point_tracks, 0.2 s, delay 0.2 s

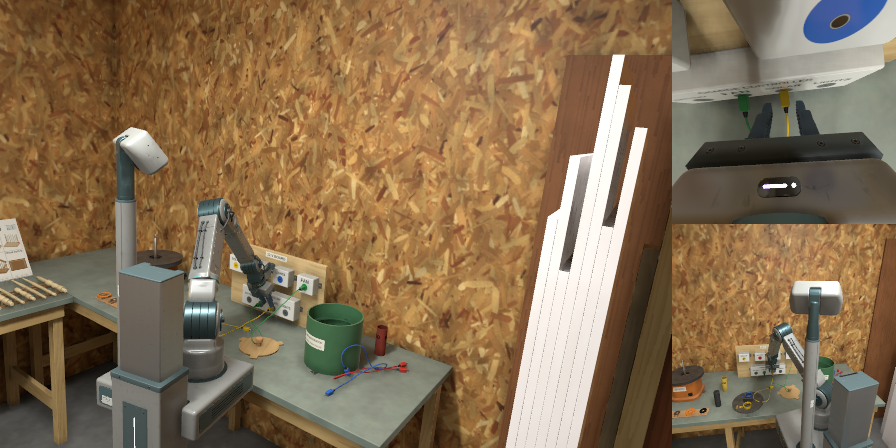R -294 338 2045, 21 78 59, 81 19 -55, 34. Base. Camera 892, 8 -97 -22
0: (257.8, 282.0, 1.974)
1: (261.9, 300.0, 2.060)
2: (271.1, 303.6, 2.030)
base: (0.000, 0.000, 0.000)

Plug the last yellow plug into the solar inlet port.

0: (238.8, 274.4, 1.960)
1: (251.9, 293.6, 2.034)
2: (255.2, 298.3, 1.986)
